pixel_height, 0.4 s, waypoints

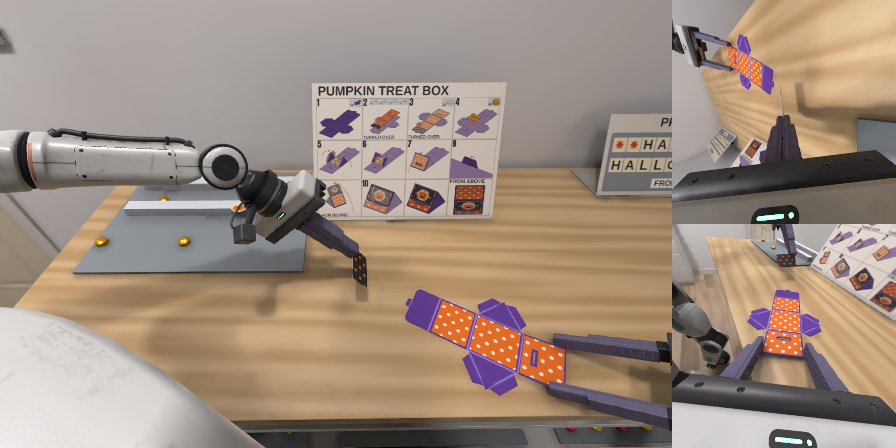R 345 481 201, -73 53 44, 51 0 86, 75. L 26 419 384, 72 69 2, -69 72 4, 0. Base. Head 31 43. Camera 499, 0 68 73, 100 0 0

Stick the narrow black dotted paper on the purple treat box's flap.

R561364018500500500495 L417271062497549504500 B500500500 E500500
